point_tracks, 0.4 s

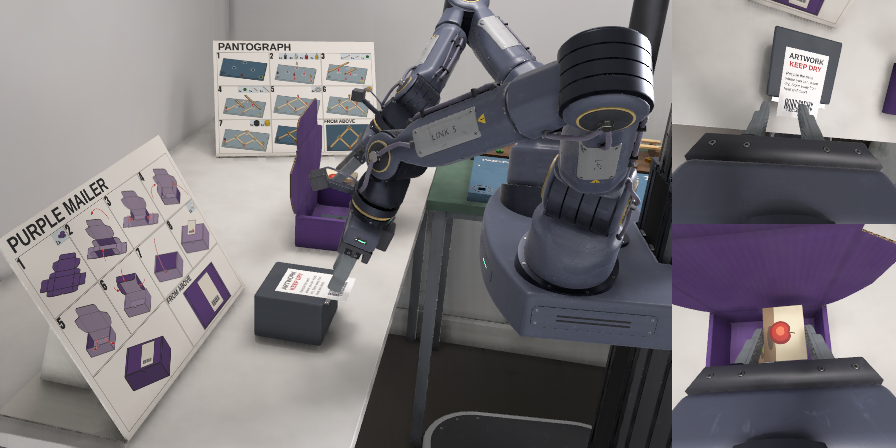R 10 -104 1579, -67 63 40, 15 -41 90, 59. L 5 75 1165, -36 76 54, 16 -52 84, 41. Base. Camera 677, 4 -91 -42
0: (379.9, 132.8, 1.531)
1: (336.9, 179.2, 1.543)
2: (342.3, 165.7, 1.614)
10: (368.3, 211.9, 1.100)
11: (341.2, 261.3, 1.190)
12: (335.1, 284.3, 1.140)
base: (0.000, 0.000, 0.000)

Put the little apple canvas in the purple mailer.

0: (375.7, 165.9, 1.525)
1: (332.8, 211.4, 1.541)
2: (338.3, 197.6, 1.606)
10: (368.2, 212.1, 1.100)
11: (341.0, 261.5, 1.190)
12: (334.9, 284.5, 1.139)
